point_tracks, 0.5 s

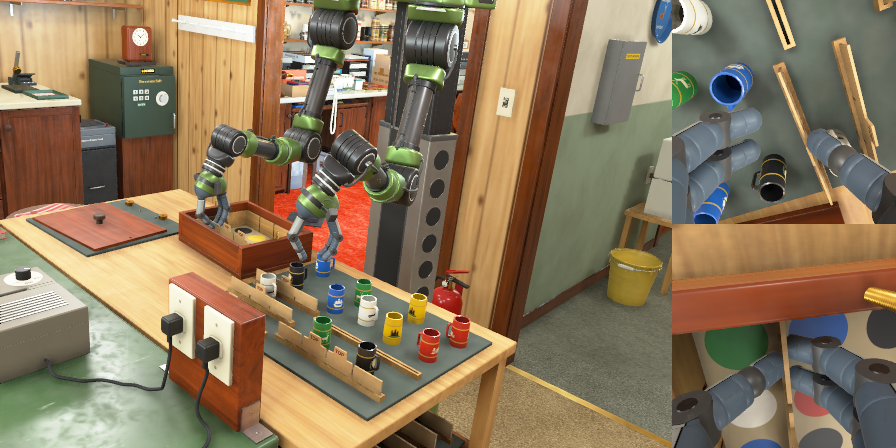R -337 -1 1768, 1 91 41, 74 -28 61, 0, tips 0 -6 144, 12 7 146, -12 7 146. L -48 64 1382, -9 94 34, -94 4 -34, 30, tips 0 24 145, 12 -23 146, -12 -23 146. Base. Camera 675, 9 -94 -34
0: (209.1, 182.0, 1.718)
1: (209.9, 223.7, 1.762)
2: (216.1, 221.6, 1.774)
3: (0.000, -0.006, 0.144)
4: (0.012, 0.007, 0.146)
5: (-0.012, 0.007, 0.146)
10: (317.0, 199.7, 1.341)
11: (301.8, 253.1, 1.373)
12: (323.7, 251.8, 1.390)
13: (0.000, 0.024, 0.145)
14: (0.012, -0.023, 0.146)
15: (-0.012, -0.023, 0.146)
base: (0.000, 0.000, 0.000)

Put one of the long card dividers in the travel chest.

0: (209.0, 183.7, 1.720)
1: (209.8, 225.3, 1.763)
2: (216.0, 223.3, 1.775)
3: (0.000, -0.009, 0.145)
4: (0.012, 0.010, 0.146)
5: (-0.012, 0.010, 0.146)
10: (317.1, 199.6, 1.342)
11: (301.7, 253.0, 1.373)
12: (323.8, 251.8, 1.391)
13: (0.000, 0.025, 0.146)
